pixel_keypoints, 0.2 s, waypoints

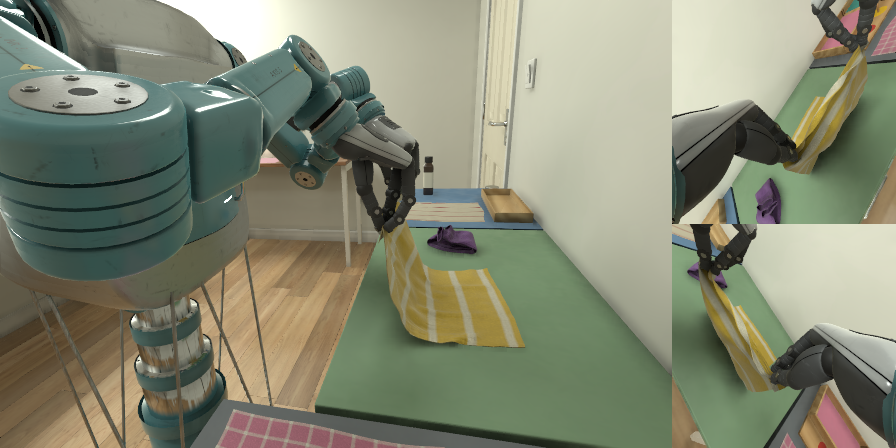R 70 -6 514, 10 95 29, 98 -14 11, 0, tips 15 38 125, 23 49 125, 3 47 125. L 119 -70 706, 11 95 29, -81 -9 59, 0, tips 14 -37 126, 20 -49 125, 5 -48 126. Base. Camera 1132, -6 -95 -30

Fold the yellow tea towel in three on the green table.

R530394536521520531533519532t502517494i497490496m501495498 L546372512540463521548465522t502480494i500507497m500505497 B500500500
